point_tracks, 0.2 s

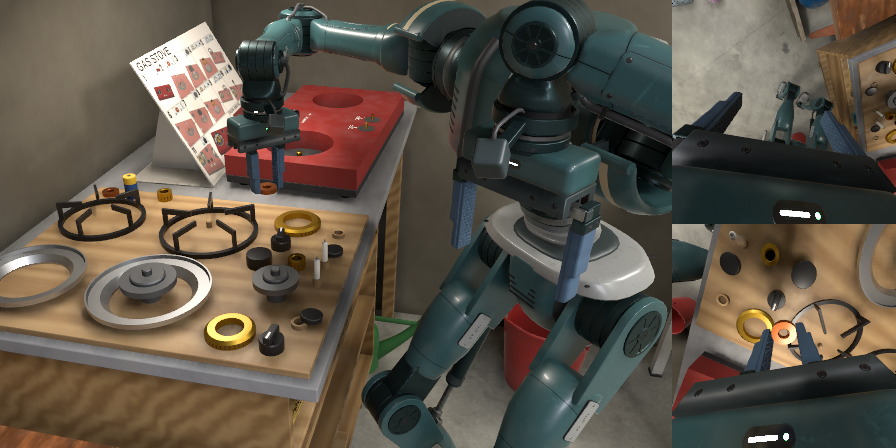R -119 -70 1071, 0 88 47, -84 26 -48, 32. L 167 33 597, 0 87 49, -64 -37 67, 110. Base. Camera 586, 0 -88 -48
0: (262.0, 114.6, 1.014)
1: (279.2, 178.7, 1.083)
2: (252.0, 185.5, 1.058)
10: (529.2, 140.1, 0.539)
11: (457.1, 232.0, 0.640)
12: (570.8, 288.1, 0.553)
base: (0.000, 0.000, 0.000)

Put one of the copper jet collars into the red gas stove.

0: (262.4, 100.3, 1.057)
1: (271.4, 164.4, 1.120)
2: (260.9, 167.0, 1.110)
10: (529.3, 140.0, 0.539)
11: (457.3, 231.9, 0.640)
12: (570.9, 288.0, 0.553)
